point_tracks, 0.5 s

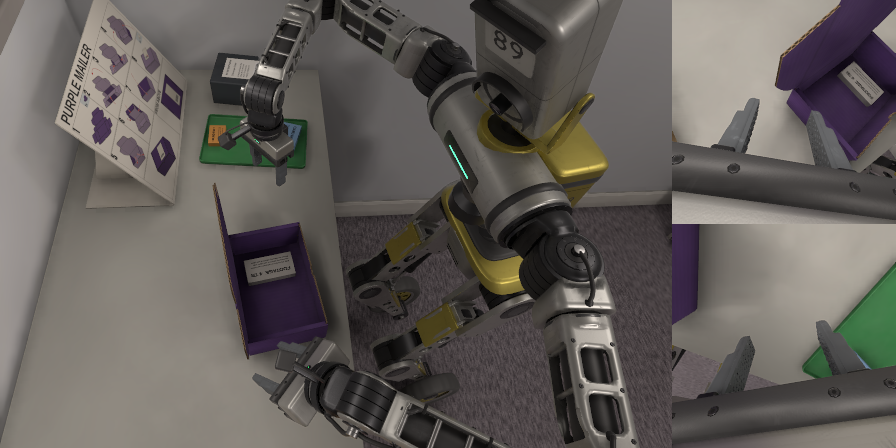R -147 -119 1010, -8 55 83, -72 -61 34, 67. L -99 222 730, -65 0 76, 56 -67 49, 52. Base. Camera 892, 8 -54 -84
0: (265.4, 129.4, 0.911)
1: (281.3, 180.3, 0.996)
2: (254.8, 157.6, 1.025)
10: (320.5, 382.9, 0.639)
11: (286.6, 345.2, 0.747)
12: (258.1, 382.4, 0.712)
base: (0.000, 0.000, 0.000)

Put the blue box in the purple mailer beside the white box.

0: (278.8, 95.6, 0.988)
1: (297.2, 141.4, 1.082)
2: (263.0, 128.5, 1.096)
10: (320.6, 383.0, 0.639)
11: (286.7, 345.3, 0.748)
12: (258.2, 382.6, 0.712)
